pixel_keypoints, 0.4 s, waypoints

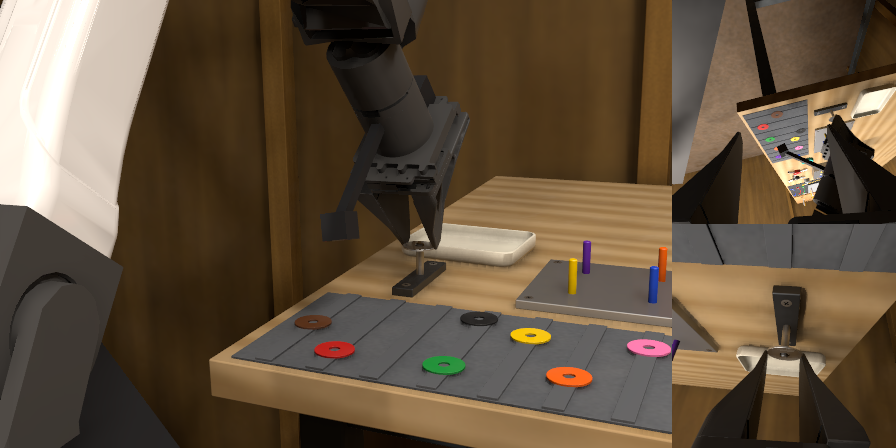R 75 11 799, 38 61 69, -85 -7 53, 29. L -223 -114 769, 55 83 6, 47 -37 80, 75. Camera 249, -3 -97 -24

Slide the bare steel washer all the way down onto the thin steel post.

R535399502603532503559526500
